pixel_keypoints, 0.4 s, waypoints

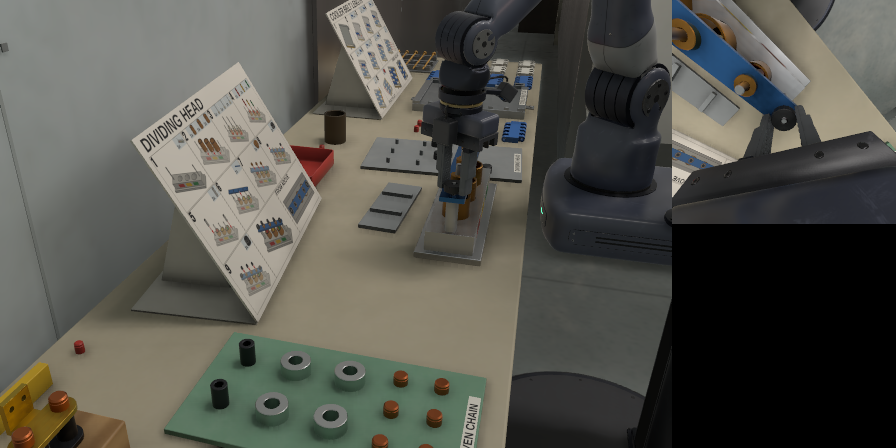R 187 -64 1046, 0 89 46, 68 33 -65, 32. Base. Camera 551, -1 -89 -46

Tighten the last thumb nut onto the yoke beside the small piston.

R623327499601429503634446495
